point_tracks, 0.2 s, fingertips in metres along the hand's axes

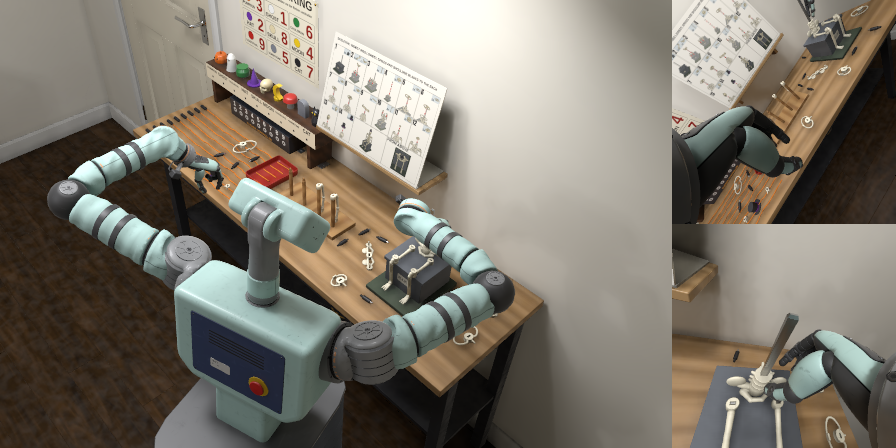R 258 34 1766, -10 43 90, 97 -14 17, 19, tips 13 18 105, 13 62 106, 6 37 62. L -342 -99 1801, 0 74 68, -91 28 -32, 14, tips 13 -21 105, 13 -58 106, 6 -37 62. Base. Camera 1409, 1 -73 -68
0: (442.1, 216.2, 1.658)
1: (424.2, 236.7, 1.762)
2: (438.0, 234.7, 1.769)
3 thumb: (0.013, 0.018, 0.105)
4 index: (0.013, 0.062, 0.106)
5 middle: (0.006, 0.037, 0.062)
10: (204.3, 151.5, 1.720)
11: (204.0, 188.6, 1.796)
12: (216.0, 185.3, 1.807)
13 thumb: (0.013, -0.021, 0.105)
14 index: (0.013, -0.058, 0.106)
15 middle: (0.006, -0.037, 0.062)
base: (0.000, 0.000, 0.000)

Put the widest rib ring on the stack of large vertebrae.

0: (446.3, 222.1, 1.630)
1: (427.2, 243.1, 1.733)
2: (440.9, 240.4, 1.742)
3 thumb: (0.013, 0.017, 0.105)
10: (204.4, 151.5, 1.719)
11: (204.1, 188.6, 1.796)
12: (216.0, 185.3, 1.806)
15 middle: (0.006, -0.037, 0.063)
